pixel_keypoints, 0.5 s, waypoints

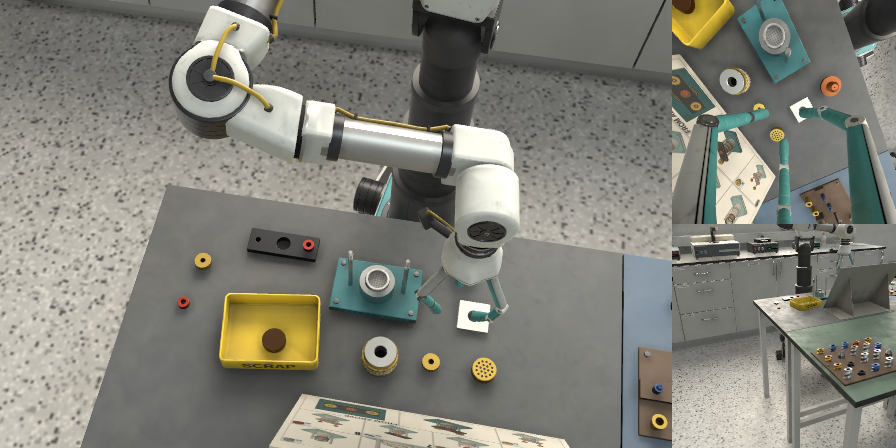R 188 120 1249, 1 48 87, 94 -30 16, 54, tips 0 -33 199, 29 16 199, -29 17 200. Base. Camera 2065, -1 -49 -87

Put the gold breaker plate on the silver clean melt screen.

R660662538626716534671693534t500500500i500500500m500500500 B500500500
